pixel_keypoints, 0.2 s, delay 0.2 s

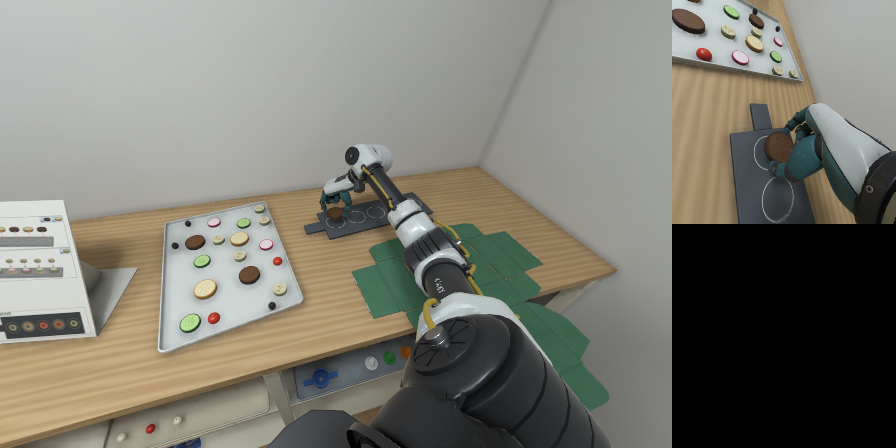R -4 -40 835, -3 74 67, -95 -22 20, 32, tips 15 14 124, 15 76 125, 7 45 64, -10 42 57, -22 42 51. Base. Head -46 40. Camera 586, 3 -74 -67

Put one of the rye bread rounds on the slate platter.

R499441518504489518493485514t500508499i501492499m500499501r500499501l500500500 B500500500
